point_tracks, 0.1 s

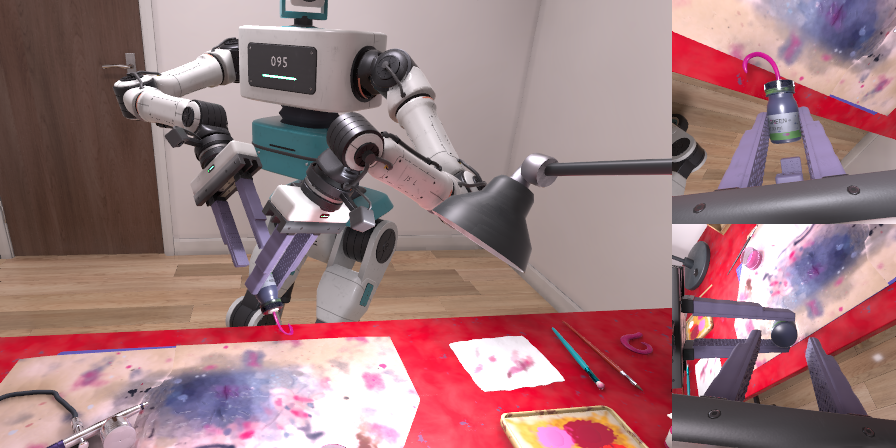R -133 42 724, 38 87 -32, -70 49 52, 52. L -109 89 703, -52 77 38, -61 -2 -79, 33. Camera 454, 5 -92 -38
0: (227.8, 185.2, 0.762)
1: (264.9, 238.5, 0.705)
2: (237.5, 259.7, 0.742)
10: (302.5, 221.3, 0.658)
11: (250.9, 282.8, 0.682)
12: (276.4, 280.0, 0.724)

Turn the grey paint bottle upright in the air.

10: (302.6, 221.3, 0.658)
11: (253.3, 282.5, 0.686)
12: (274.3, 280.2, 0.721)
